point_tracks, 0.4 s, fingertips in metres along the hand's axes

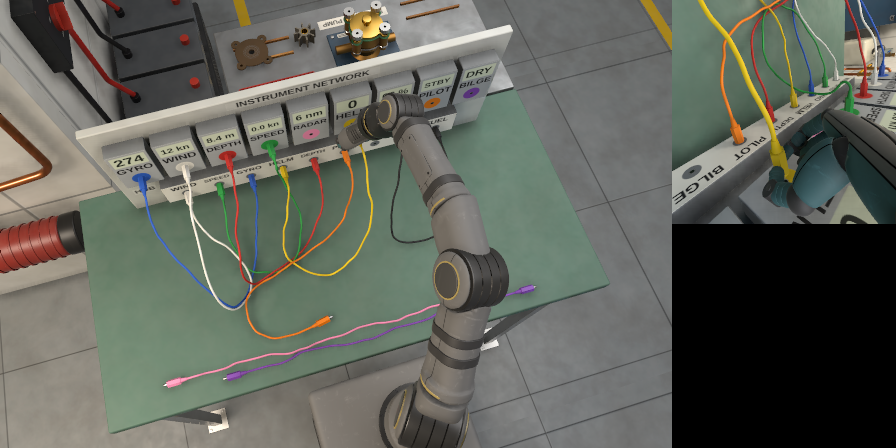R 40 -187 1149, 9 -29 95, -88 43 21, 4, tips 14 26 91, 15 47 93, 6 37 53. Base. Camera 1181, -1 -37 -93
0: (350.6, 141.0, 1.034)
1: (359.2, 129.8, 1.146)
2: (349.0, 135.1, 1.151)
3 thumb: (0.014, 0.026, 0.091)
4 index: (0.015, 0.047, 0.093)
5 middle: (0.006, 0.037, 0.053)
base: (0.000, 0.000, 0.000)

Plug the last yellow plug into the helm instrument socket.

0: (350.6, 140.8, 1.034)
1: (358.4, 129.8, 1.146)
2: (349.8, 134.3, 1.150)
3 thumb: (0.015, 0.033, 0.088)
4 index: (0.016, 0.042, 0.090)
5 middle: (0.006, 0.037, 0.054)
